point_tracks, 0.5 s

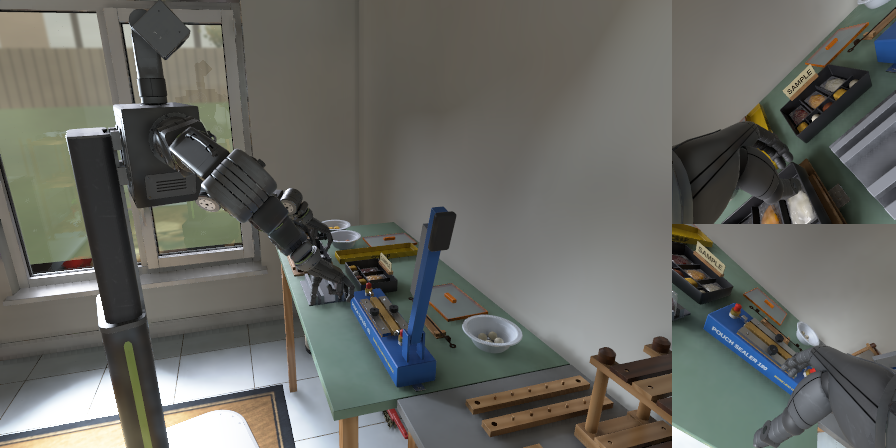R -14 184 1056, 2 95 32, 98 -7 16, 74, tips 13 -4 105, 20 83 106, 6 83 105, -9 34 55, -18 33 50. L -52 85 1501, 2 95 32, -97 10 -23, 20, tips 13 -23 105, 20 -56 105, 5 -55 105, -8 -33 56, -18 -33 50. Base. Camera 652, -2 -95 -32
0: (328.5, 252.6, 1.017)
1: (310.5, 299.4, 1.048)
2: (348.2, 295.7, 1.063)
3: (0.013, -0.004, 0.105)
4: (0.020, 0.083, 0.106)
5: (0.006, 0.083, 0.105)
6: (-0.009, 0.034, 0.055)
7: (-0.018, 0.033, 0.050)
10: (319.2, 214.7, 1.463)
11: (314.7, 247.8, 1.497)
12: (325.8, 246.6, 1.506)
13: (0.013, -0.023, 0.105)
14: (0.020, -0.056, 0.105)
15: (0.005, -0.055, 0.105)
16: (-0.008, -0.033, 0.056)
17: (-0.018, -0.033, 0.050)
base: (0.000, 0.000, 0.000)

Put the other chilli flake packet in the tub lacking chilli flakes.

0: (328.5, 252.6, 1.017)
1: (310.6, 299.4, 1.048)
2: (348.3, 295.6, 1.063)
6: (-0.009, 0.034, 0.054)
10: (330.4, 225.8, 1.341)
11: (325.2, 261.6, 1.375)
12: (337.3, 260.2, 1.384)
13: (0.012, -0.022, 0.105)
